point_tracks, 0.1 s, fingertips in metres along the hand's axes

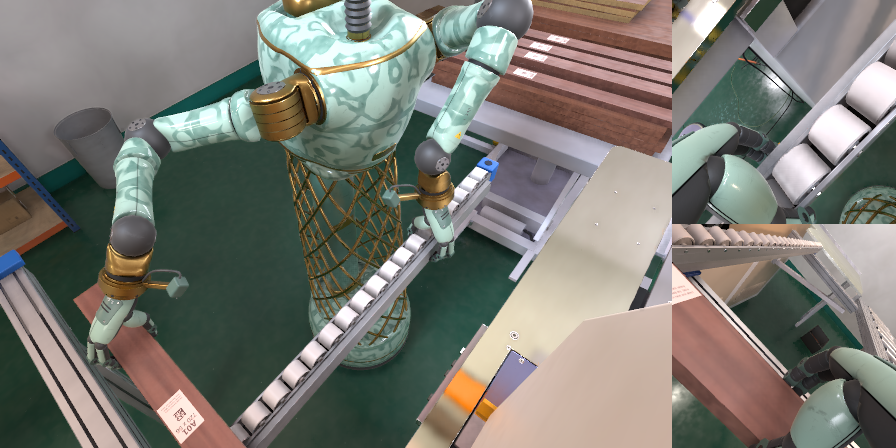R -318 193 604, 7 65 76, -67 60 -44, 50, tips 12 9 105, 18 71 105, 3 71 105. L 165 36 747, -27 37 89, -69 -71 9, 47, tips 13 -18 103, 18 -77 105, 3 -77 105. Camera 1491, -8 -65 -76
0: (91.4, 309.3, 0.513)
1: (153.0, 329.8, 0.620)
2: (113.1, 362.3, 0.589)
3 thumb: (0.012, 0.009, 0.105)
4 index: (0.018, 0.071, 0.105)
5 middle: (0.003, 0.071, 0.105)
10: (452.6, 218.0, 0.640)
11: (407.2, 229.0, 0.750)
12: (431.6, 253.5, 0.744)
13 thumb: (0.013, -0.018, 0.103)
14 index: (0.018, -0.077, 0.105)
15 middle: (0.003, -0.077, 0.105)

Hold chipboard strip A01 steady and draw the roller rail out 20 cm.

0: (91.4, 308.7, 0.514)
1: (149.0, 332.6, 0.617)
2: (117.5, 358.3, 0.592)
3 thumb: (0.016, 0.046, 0.094)
4 index: (0.017, 0.045, 0.100)
5 middle: (0.004, 0.056, 0.102)
10: (426.3, 205.7, 0.668)
11: (387.5, 219.0, 0.776)
12: (405.3, 237.6, 0.773)
13 thumb: (0.016, -0.047, 0.094)
14 index: (0.017, -0.048, 0.101)
15 middle: (0.003, -0.057, 0.102)
